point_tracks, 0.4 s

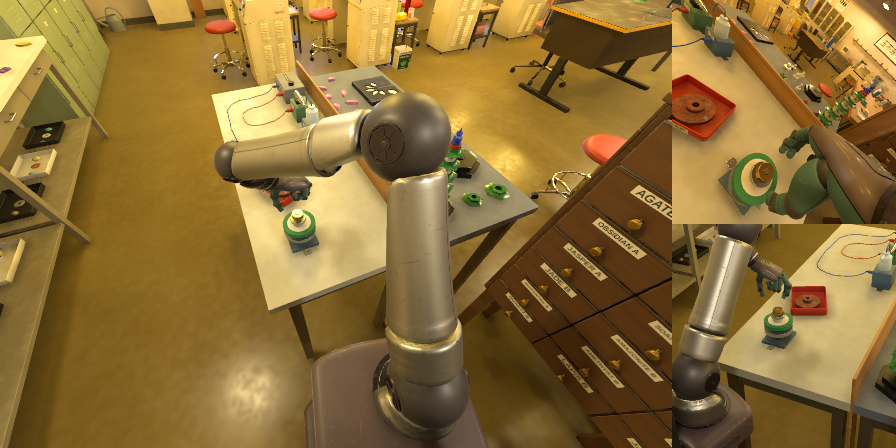R -122 -63 742, 0 61 79, 74 -53 41, 56, tips 15 11 124, 24 82 125, 7 82 125, -10 40 65, -21 39 59. Camera 732, 0 -62 -79
0: (284.0, 166.0, 0.646)
1: (279.0, 206.9, 0.726)
2: (301.5, 193.2, 0.757)
3: (0.015, 0.011, 0.124)
4: (0.024, 0.082, 0.125)
5: (0.007, 0.082, 0.125)
6: (-0.010, 0.040, 0.065)
7: (-0.021, 0.039, 0.059)

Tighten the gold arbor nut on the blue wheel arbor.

0: (270.6, 155.7, 0.599)
1: (266.9, 200.8, 0.679)
2: (291.5, 186.4, 0.710)
